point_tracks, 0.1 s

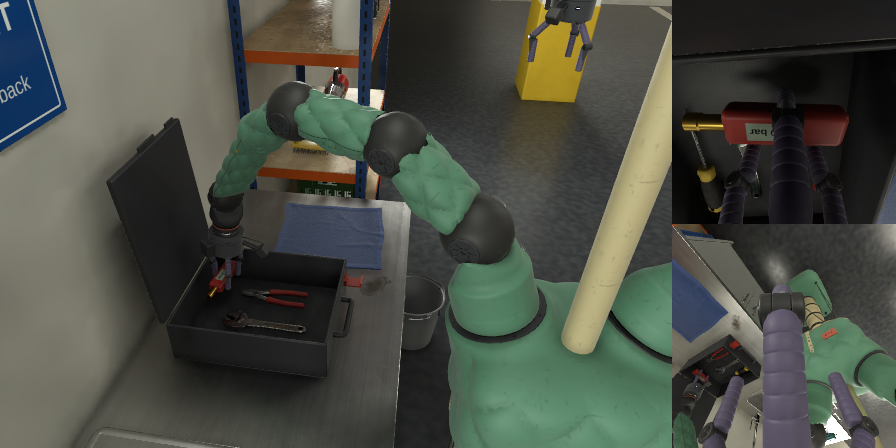R 475 -344 1090, 0 83 56, 99 9 -13, 102. L -274 131 1283, -11 81 58, -25 -59 77, 51. Camera 927, 0 -83 -56
0: (572.1, 2.1, 1.023)
1: (527.8, 60.8, 1.098)
2: (587.4, 63.7, 1.082)
10: (225.6, 237.5, 1.213)
11: (225.0, 265.9, 1.311)
12: (227.3, 284.8, 1.256)

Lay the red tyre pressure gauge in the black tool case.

0: (572.3, 2.2, 1.023)
1: (527.8, 60.9, 1.098)
2: (587.4, 63.8, 1.082)
10: (230.3, 243.7, 1.255)
11: (228.9, 272.0, 1.349)
12: (231.8, 287.9, 1.302)
